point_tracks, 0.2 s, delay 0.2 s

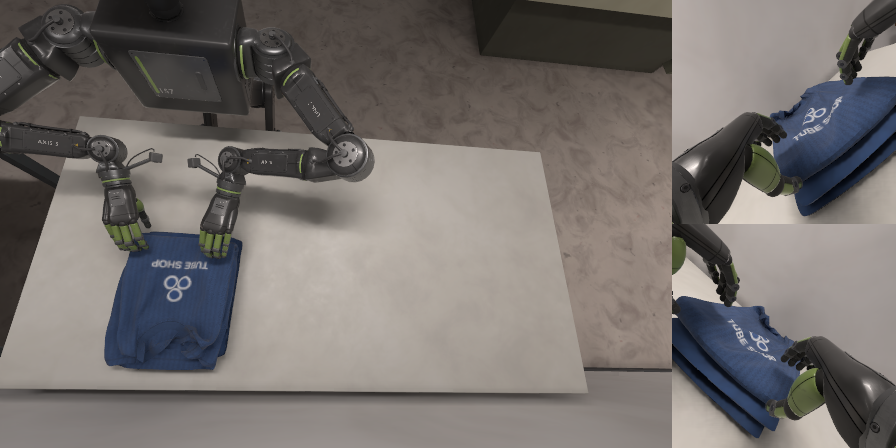R -504 27 825, 2 69 73, 25 70 -67, 64, tips 15 9 125, 21 87 125, 4 88 125, -13 88 122, -28 90 109. L -320 45 835, -20 67 71, 20 -68 70, 65, tips 15 -8 125, 21 -87 126, 4 -87 126, -13 -89 122, -28 -90 109. Base. Camera 1740, 10 -31 -95
0: (120.5, 199.6, 0.738)
1: (146.3, 222.3, 0.854)
2: (141.2, 245.3, 0.797)
3: (0.015, 0.009, 0.125)
4: (0.021, 0.087, 0.125)
5: (0.004, 0.088, 0.125)
6: (-0.013, 0.088, 0.122)
7: (-0.028, 0.090, 0.109)
10: (211.2, 207.9, 0.749)
11: (222.1, 228.7, 0.864)
12: (207.2, 251.6, 0.805)
13: (0.015, -0.008, 0.125)
14: (0.021, -0.087, 0.126)
15: (0.004, -0.087, 0.126)
16: (-0.013, -0.089, 0.122)
17: (-0.028, -0.090, 0.109)
base: (0.000, 0.000, 0.000)

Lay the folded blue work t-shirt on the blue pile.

0: (124.9, 196.5, 0.766)
1: (149.3, 224.8, 0.872)
2: (142.0, 244.5, 0.805)
3: (0.015, 0.006, 0.125)
5: (0.004, 0.087, 0.125)
10: (217.8, 204.6, 0.777)
11: (224.7, 231.0, 0.883)
12: (209.8, 250.5, 0.814)
13: (0.015, -0.006, 0.125)
15: (0.004, -0.088, 0.126)
16: (-0.013, -0.088, 0.122)
